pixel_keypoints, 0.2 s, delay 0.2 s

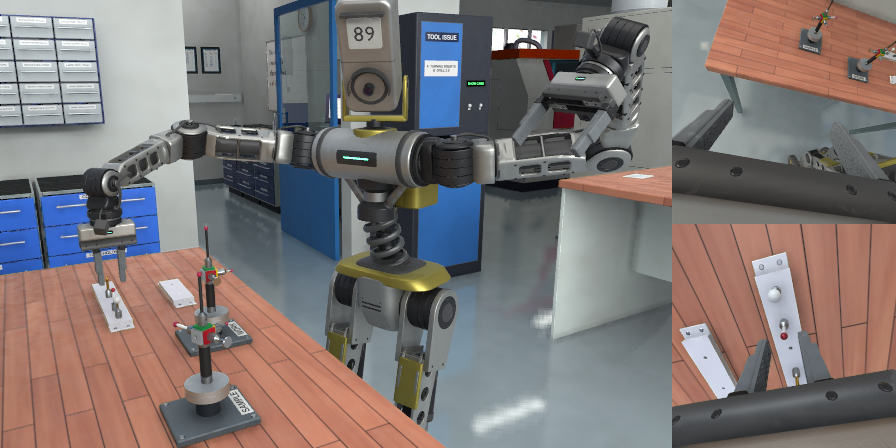R -488 116 1253, 1 97 23, -88 12 -47, 33. L 331 -129 900, -61 79 -9, -46 -26 85, 110. Base. Camera 486, -1 -97 -23

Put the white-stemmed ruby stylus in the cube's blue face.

R272517505 B500500500
